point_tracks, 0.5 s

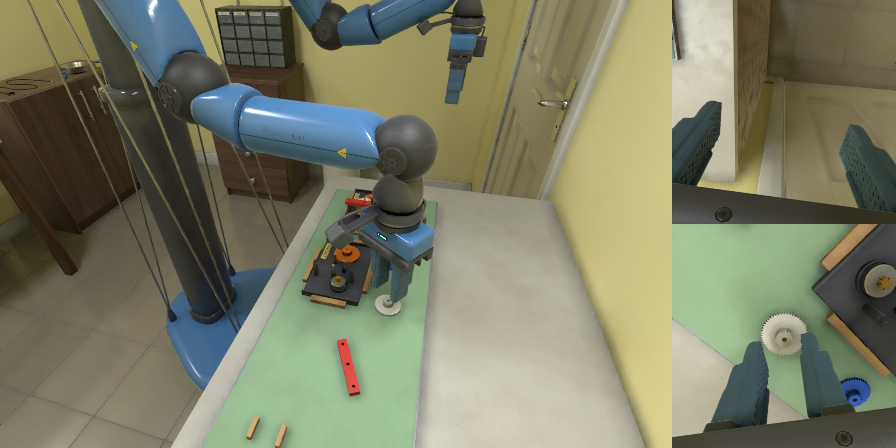R 82 93 537, 2 80 60, -63 -46 63, 28. L 276 -308 819, 2 80 60, 36 -57 74, 94. Base. Camera 1312, -2 -80 -60
0: (395.4, 220.4, 0.465)
1: (400.5, 293.0, 0.522)
2: (377.6, 275.2, 0.552)
10: (464.2, 32.3, 0.747)
11: (456.2, 83.6, 0.861)
12: (450.9, 97.8, 0.777)
base: (0.000, 0.000, 0.000)

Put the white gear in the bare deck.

0: (394.4, 234.3, 0.480)
1: (399.4, 303.4, 0.537)
2: (377.1, 285.4, 0.567)
10: (464.4, 32.3, 0.746)
11: (456.3, 83.7, 0.861)
12: (451.0, 97.9, 0.776)
